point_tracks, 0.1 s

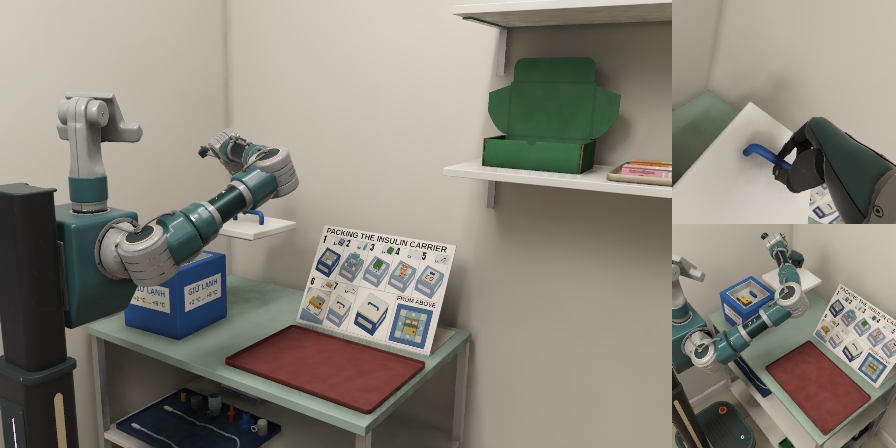R -257 -44 1776, -1 97 23, 54 -18 82, 3, tips 15 33 124, 16 58 126, 7 44 63, -10 42 56, -22 41 51. Base. Camera 677, 2 -98 -22
0: (246.4, 167.3, 1.749)
1: (244.7, 208.6, 1.767)
2: (249.8, 207.3, 1.786)
3: (0.015, 0.033, 0.124)
4: (0.016, 0.058, 0.126)
5: (0.007, 0.044, 0.063)
6: (-0.010, 0.042, 0.056)
7: (-0.022, 0.041, 0.051)
base: (0.000, 0.000, 0.000)

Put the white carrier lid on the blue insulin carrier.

0: (227.7, 166.3, 1.727)
1: (226.4, 208.1, 1.746)
2: (231.1, 207.0, 1.763)
3: (0.016, 0.041, 0.122)
4: (0.017, 0.049, 0.123)
5: (0.007, 0.045, 0.063)
6: (-0.011, 0.044, 0.056)
7: (-0.022, 0.042, 0.050)
